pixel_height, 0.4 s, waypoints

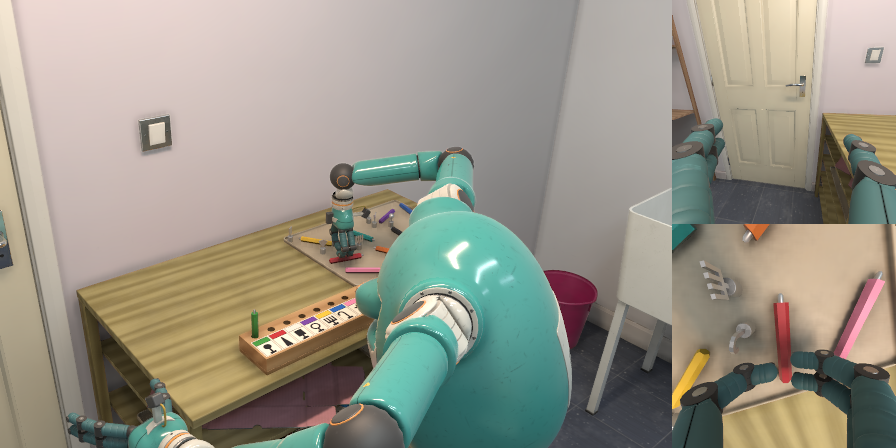R 38 946 1713, 0 100 0, 39 0 -92, 12, tips 0 -15 130, 12 14 131, -12 14 131. L -334 772 872, -74 5 67, 67 6 74, 126, tips 0 75 145, 12 -74 147, -12 -74 147. Base. Camera 977, 1 45 89, 100 -3 0

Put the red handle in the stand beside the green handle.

R339258013500500500492t500503499i500497499m500497500 L117404205
